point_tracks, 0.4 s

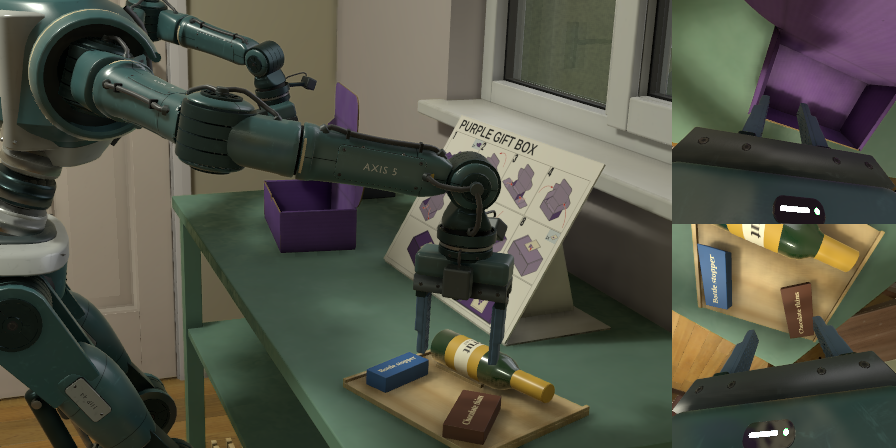R 149 151 1199, -4 96 27, 95 12 -30, 77. L -96 -136 2013, 21 91 36, 33 28 -90, 40. Base. Camera 581, 2 -96 -28
0: (464.2, 252.6, 1.166)
1: (418.3, 340.3, 1.213)
2: (496.5, 353.0, 1.184)
10: (274.3, 100.7, 1.970)
11: (292.5, 159.7, 1.986)
12: (284.0, 153.4, 2.040)
base: (0.000, 0.000, 0.000)

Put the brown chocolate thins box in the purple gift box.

0: (478.1, 297.9, 1.165)
1: (435.9, 384.5, 1.212)
2: (509.3, 397.3, 1.182)
10: (274.4, 100.7, 1.970)
11: (292.6, 159.8, 1.986)
12: (284.1, 153.5, 2.040)
